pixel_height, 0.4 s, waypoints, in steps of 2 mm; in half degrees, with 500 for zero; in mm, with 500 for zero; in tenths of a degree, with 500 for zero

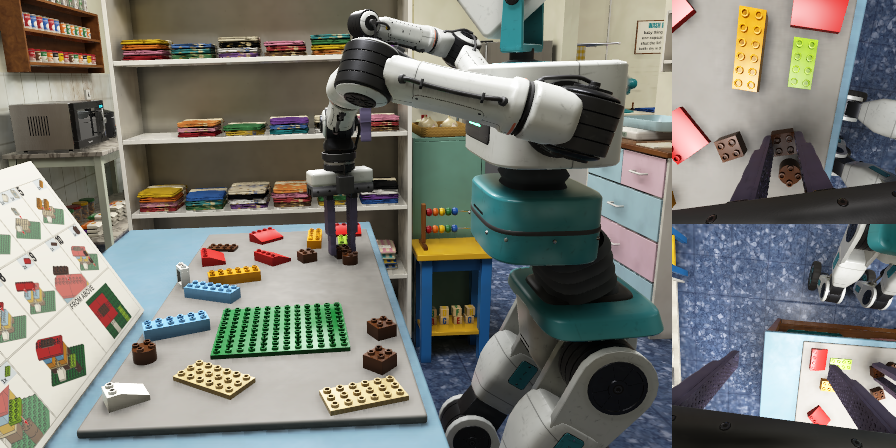R 69 141 1452, 0 100 0, -3 0 -100, 128. L 2 350 1166, 1 100 0, 95 -1 30, 31. Base. Camera 1222, -1 25 97, 100 3 0

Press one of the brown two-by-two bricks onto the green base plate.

L341243440500500500469 B500500500
